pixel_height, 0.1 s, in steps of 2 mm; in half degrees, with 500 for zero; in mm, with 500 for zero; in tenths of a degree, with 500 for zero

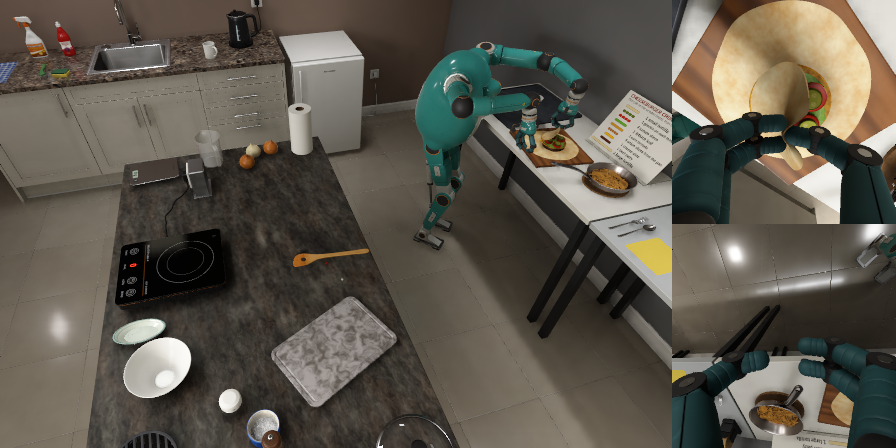R 865 1100 1639, 14 98 -15, -16 17 97, 26, tips 0 -22 129, 12 21 131, -12 21 131. L 1156 1165 1947, -6 100 7, 76 9 -65, 0, tips 0 9 130, 12 -6 131, -12 -5 131. Base. Camera 2151, 0 69 72, 100 0 0

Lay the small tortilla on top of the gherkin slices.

R524150526500500500501t500500500i500500499m500500500 L558130485504500497501t500495497i500504498m500505497 B500500500
